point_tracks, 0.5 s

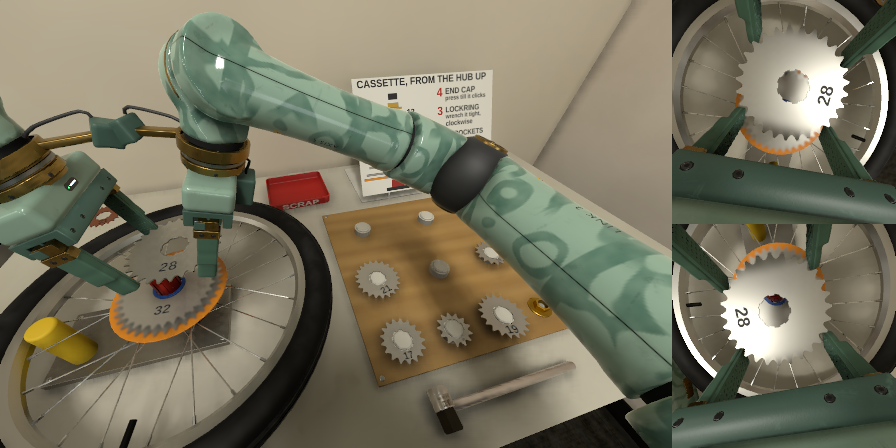R -173 22 346, -32 75 58, -26 -66 71, 90. L -263 38 327, 25 65 72, 27 66 -70, 91. Base. Head -14 43. Camera 440, 0 -73 -68
0: (213.4, 162.3, 0.276)
1: (206.2, 270.4, 0.307)
2: (214.0, 214.0, 0.385)
10: (33.0, 181.5, 0.241)
11: (121.4, 287.2, 0.288)
12: (146.5, 223.8, 0.366)
base: (0.000, 0.000, 0.000)
head: (-0.248, 0.751)

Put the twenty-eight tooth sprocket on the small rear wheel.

0: (182.1, 186.4, 0.284)
1: (175.1, 289.4, 0.313)
2: (187.4, 231.1, 0.389)
10: (7.8, 204.8, 0.247)
11: (98.8, 303.7, 0.295)
12: (126.9, 239.1, 0.371)
